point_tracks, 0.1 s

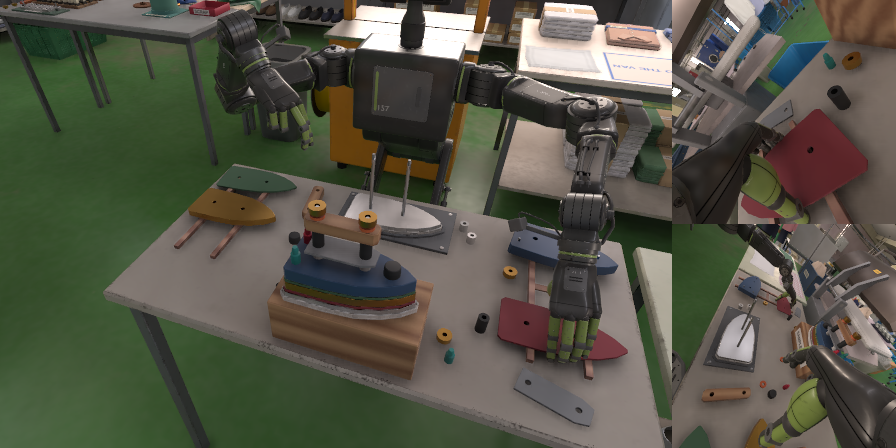R -103 -197 931, 3 75 66, 72 44 -53, 96, tips 15 -11 123, 24 105 124, 6 105 125, -10 40 66, -22 39 59. L 398 196 783, 12 81 58, 36 -58 73, 96, tips 15 14 122, 21 -103 125, 4 -100 126, -13 -97 122, -28 -96 106. Base. Camera 667, 0 -77 -64
0: (281.1, 78.2, 0.852)
1: (270.3, 123.7, 0.962)
2: (305.9, 141.1, 0.900)
3: (0.015, -0.011, 0.123)
4: (0.024, 0.105, 0.124)
5: (0.006, 0.105, 0.125)
6: (-0.010, 0.040, 0.066)
7: (-0.022, 0.039, 0.059)
10: (566.0, 282.9, 0.713)
11: (553.4, 308.0, 0.825)
12: (554.1, 356.6, 0.740)
13: (0.015, 0.014, 0.122)
14: (0.021, -0.103, 0.125)
15: (0.004, -0.100, 0.126)
16: (-0.013, -0.097, 0.122)
17: (-0.028, -0.096, 0.106)
base: (0.000, 0.000, 0.000)

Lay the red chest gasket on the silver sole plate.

0: (281.3, 78.1, 0.852)
1: (270.4, 123.7, 0.962)
2: (306.0, 141.1, 0.900)
3: (0.015, -0.011, 0.122)
7: (-0.021, 0.039, 0.060)
10: (566.6, 282.6, 0.715)
11: (553.5, 309.0, 0.823)
12: (555.3, 353.3, 0.746)
13: (0.015, -0.001, 0.126)
14: (0.022, -0.098, 0.126)
15: (0.004, -0.098, 0.126)
16: (-0.013, -0.096, 0.121)
17: (-0.027, -0.097, 0.106)
